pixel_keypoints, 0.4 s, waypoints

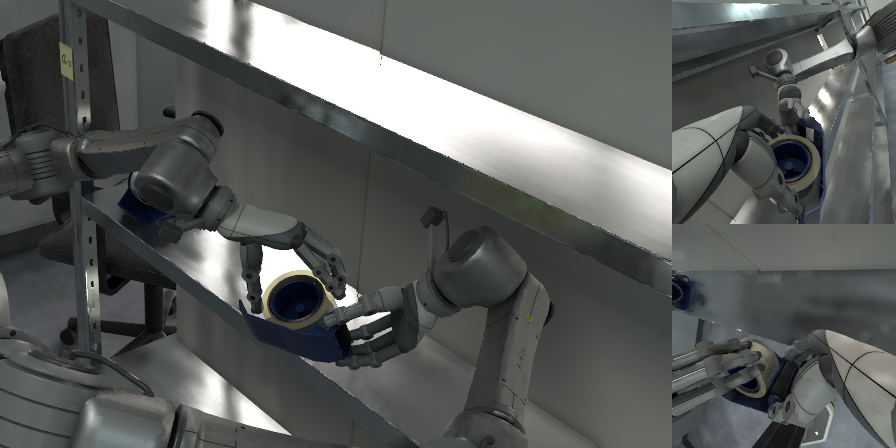R -2 142 1307, -97 25 7, 19 51 84, 63, tips 13 14 134, 25 94 135, 6 92 136, -11 90 131. L -56 100 1340, 30 88 36, -95 24 20, 103, tips 9 6 134, 26 -113 135, 7 -112 135, -12 -107 131. Camera 849, 7 -88 -46

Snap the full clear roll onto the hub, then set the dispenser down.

R583627520493649528504674519t512555478i498466494m500479495r500493499 L420452502406585502493553503t500502499i499501500m499499500r501494500
